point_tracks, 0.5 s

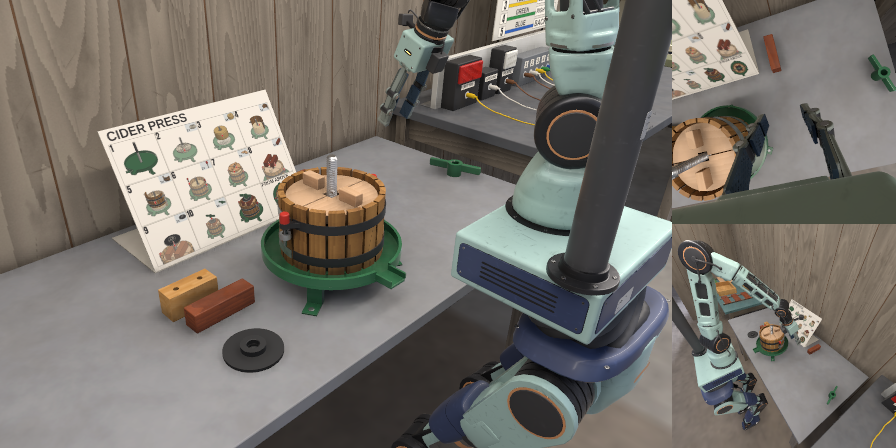R 130 -239 1231, -27 67 69, 72 -34 61, 58. Base. Camera 671, 1 -87 -49
0: (416.7, 61.5, 1.148)
1: (383.8, 114.6, 1.207)
2: (408.0, 106.3, 1.255)
base: (0.000, 0.000, 0.000)

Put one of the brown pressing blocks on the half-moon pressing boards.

0: (416.4, 61.5, 1.148)
1: (383.6, 114.6, 1.208)
2: (407.8, 106.4, 1.255)
base: (0.000, -0.049, -0.003)
